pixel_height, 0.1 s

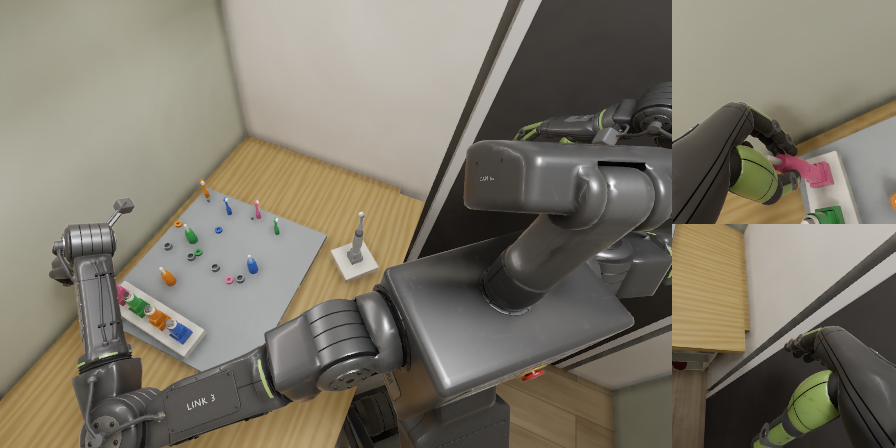R 459 498 537, 0 100 1, -57 0 82, 96, tips 15 -12 123, 21 106 124, 4 106 125, -13 107 122, -28 104 102. L -484 689 343, 0 100 -1, 97 0 -26, 15, tips 15 -30 124, 24 -58 125, 6 -62 125, -10 -40 66, -22 -39 59. Base. Camera 848, 4 81 58, 100 -5 0

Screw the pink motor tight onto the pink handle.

R535162350500500500500 L100274158500545499485t501487497i499505498m499507498r500500497l501500497
